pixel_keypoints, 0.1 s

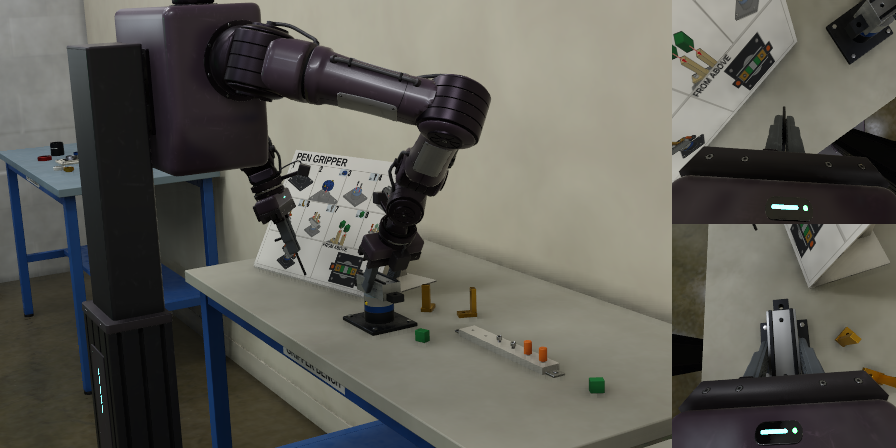R 83 113 1929, -21 73 65, 88 -14 45, 40. L -90 49 2123, 38 92 12, -22 22 -95, 5. Base. Camera 621, -5 -97 -22

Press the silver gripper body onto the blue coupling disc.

R557520500537589505546586495 L435456500456535502458532499 B500500500
